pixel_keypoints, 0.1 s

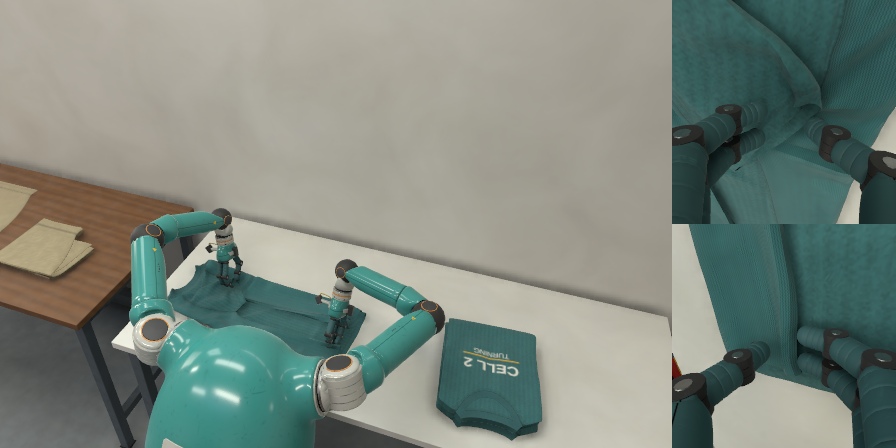R -12 365 1663, -19 95 24, 37 -15 92, 21, tips 0 -20 145, 12 18 146, -12 18 146. L -361 197 1859, 9 91 40, 42 -40 82, 29, tips 0 25 145, 12 -21 147, -12 -22 146. Base. Camera 1319, 2 -80 -60

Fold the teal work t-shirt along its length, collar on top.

R502620497493676499498666504t500499500i500502500m500501500 L391536501401577500393585504t500498500i500500500m500501501 B500500500
